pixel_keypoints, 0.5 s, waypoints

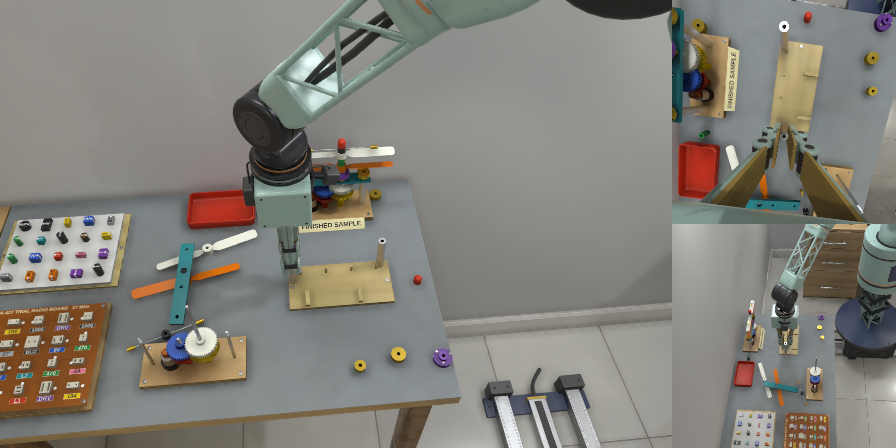R -81 64 979, -1 63 78, 9 77 -63, 12. Base. Camera 879, 1 -63 -78

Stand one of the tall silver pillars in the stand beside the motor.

R443469460448530461448544468 B500500500
